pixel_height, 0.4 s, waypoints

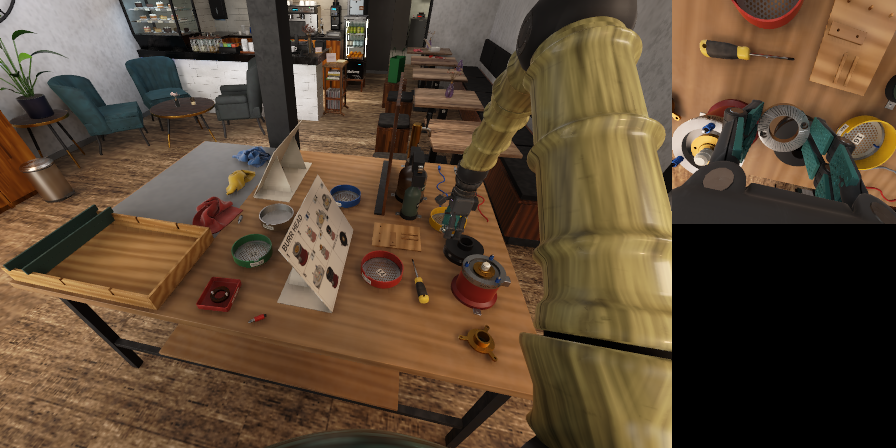R 400 635 735, 0 100 1, 21 -1 98, 62. Base. Head -16 40. Camera 817, 0 64 77, 100 0 0

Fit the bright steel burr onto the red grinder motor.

R483244202499543500490 B500500500 E500500
